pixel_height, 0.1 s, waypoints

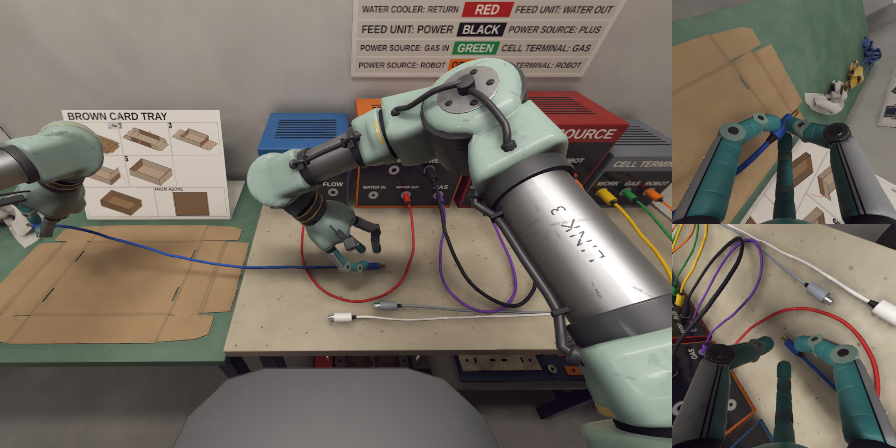R 61 443 361, 65 76 2, -76 65 -3, 28, tips 0 -22 146, 19 11 147, -19 11 147. L -597 402 406, -71 70 0, -70 -71 0, 10, tips 0 11 144, 13 -6 146, -13 -6 146. Base. Head 0 45. Camera 529, 0 71 71, 100 0 0

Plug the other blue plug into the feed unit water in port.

R364259065500499501499t500501500i500500500m500500500 L042221127499500501490t500500500i486502493m515502493 B500500500 E500499
